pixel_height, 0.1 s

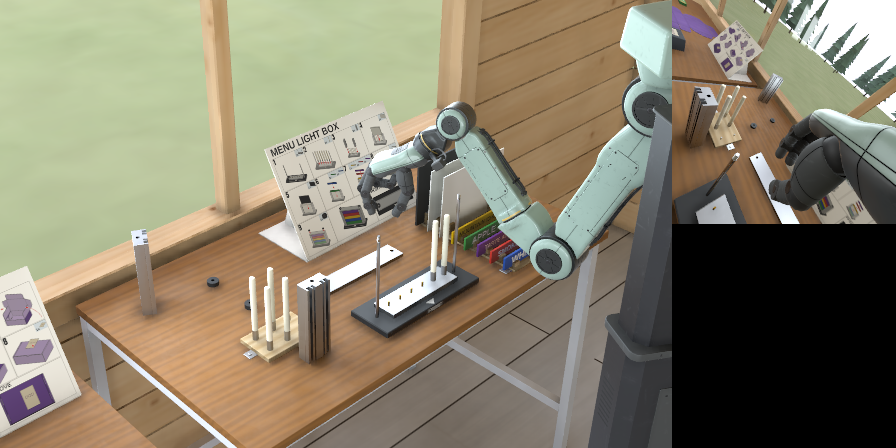R 102 1076 1841, -9 100 1, -96 -9 26, 33, tips 19 30 148, 31 82 150, 8 83 149, -13 48 80. Base. Camera 1344, 0 52 85, 100 1 0

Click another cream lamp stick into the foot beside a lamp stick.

R361212266500506500501t500500500i500500500m500500500r500500500 B500500500
